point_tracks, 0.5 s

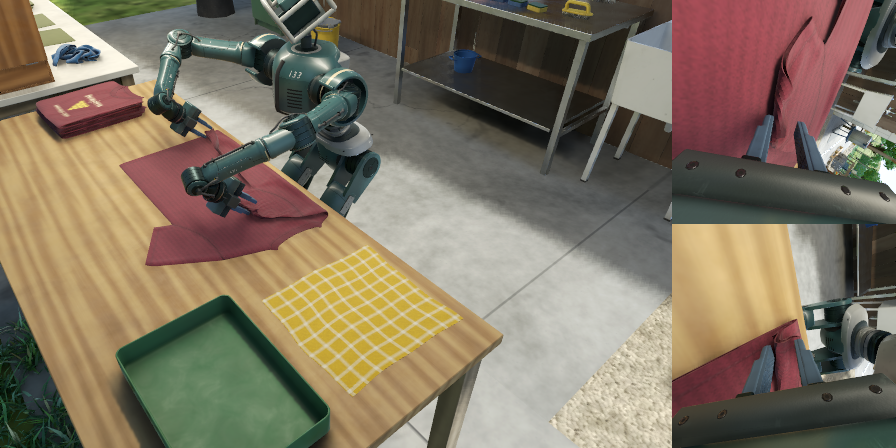R -477 -341 1854, 53 29 80, 56 -82 -8, 28. L -256 -53 1490, 54 28 79, 55 -83 -8, 28. Base. Camera 926, 0 -78 -62
0: (179.2, 114.9, 1.758)
1: (201.0, 135.4, 1.856)
2: (208.2, 124.4, 1.852)
10: (218.4, 191.5, 1.395)
11: (252.2, 197.9, 1.488)
12: (243.4, 211.7, 1.492)
base: (0.000, 0.000, 0.000)

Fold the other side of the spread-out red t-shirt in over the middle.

0: (167.7, 112.0, 1.726)
1: (187.1, 136.6, 1.822)
2: (197.0, 124.1, 1.823)
10: (205.0, 189.7, 1.364)
11: (239.6, 199.6, 1.459)
12: (227.4, 215.4, 1.459)
